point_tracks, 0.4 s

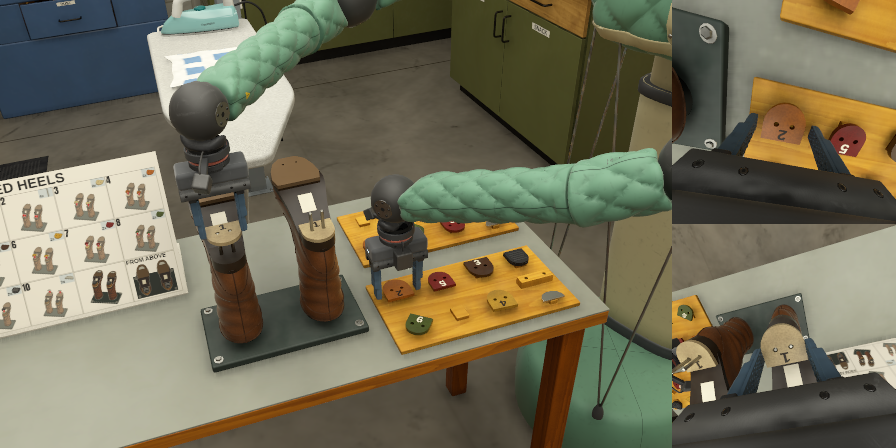R -189 4 1099, 7 82 56, -96 21 -19, 57. L 122 126 1313, 7 82 56, 96 -22 20, 71. Base. Camera 886, -7 -82 -57
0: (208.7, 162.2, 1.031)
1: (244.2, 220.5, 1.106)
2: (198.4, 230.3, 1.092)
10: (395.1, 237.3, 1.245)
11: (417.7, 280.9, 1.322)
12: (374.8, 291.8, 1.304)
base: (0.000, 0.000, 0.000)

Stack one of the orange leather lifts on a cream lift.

0: (208.6, 162.4, 1.032)
1: (240.9, 221.4, 1.106)
2: (201.4, 229.8, 1.093)
10: (395.4, 237.4, 1.244)
11: (411.2, 282.5, 1.319)
12: (381.2, 290.2, 1.306)
